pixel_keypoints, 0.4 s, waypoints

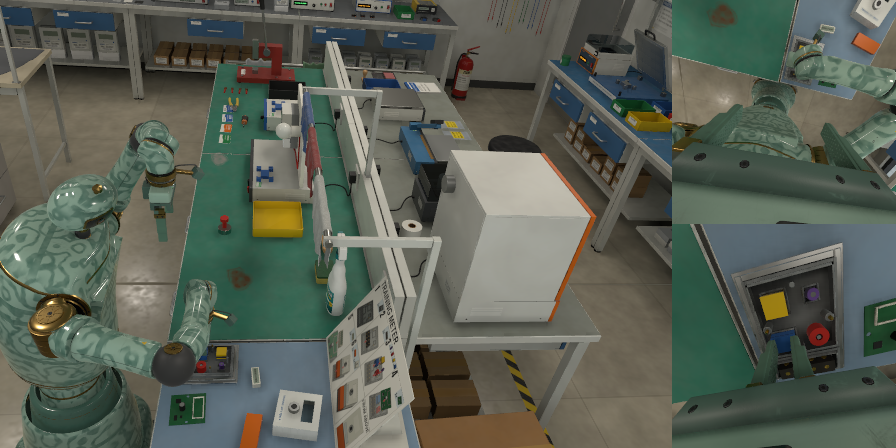R -380 355 1614, -10 81 58, 10 59 -80, 19. L -423 -5 1402, -10 81 58, 12 59 -80, 110. Base. Camera 2107, 9 -81 -58

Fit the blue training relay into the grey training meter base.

R365637498367675496366687501 L326435500 B500500500
